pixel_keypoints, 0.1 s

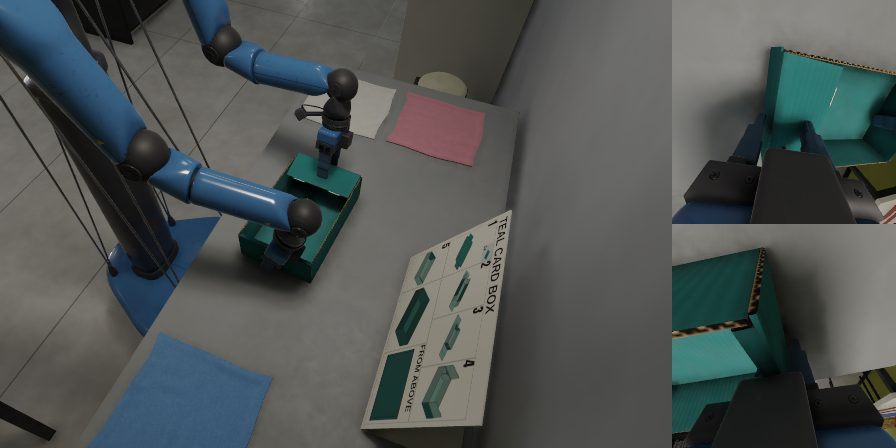R -154 85 1062, -40 44 81, -39 71 -58, 20. L -22 -146 1164, -16 75 64, -39 55 -74, 50. Base. Camera 934, 6 -60 -80

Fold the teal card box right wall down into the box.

R451527510436545508428564508 L498357499485427502496408501 B500500500
